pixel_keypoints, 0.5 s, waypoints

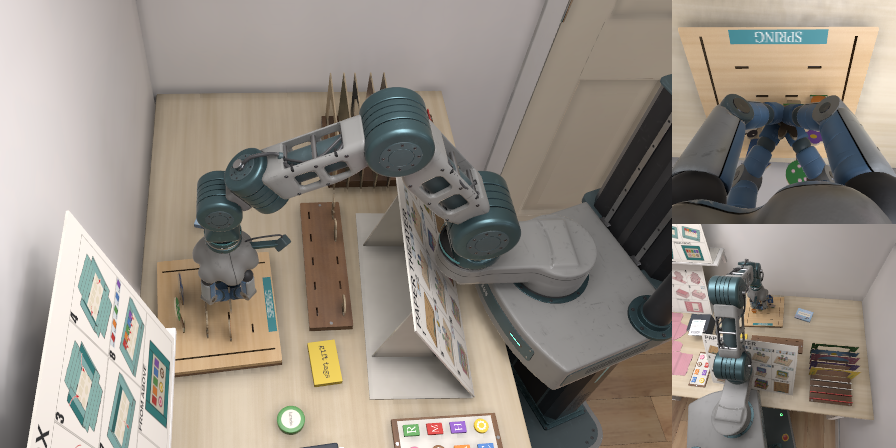R -193 119 1285, -7 59 81, -59 63 -51, 1, tips 0 -11 156, 8 0 155, 0 10 155, -11 0 157. Base. Camera 2017, 7 -59 -80

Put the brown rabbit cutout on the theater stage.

R386551506393599504387608507t500513493i485498490m498487492r522498486 B500500500
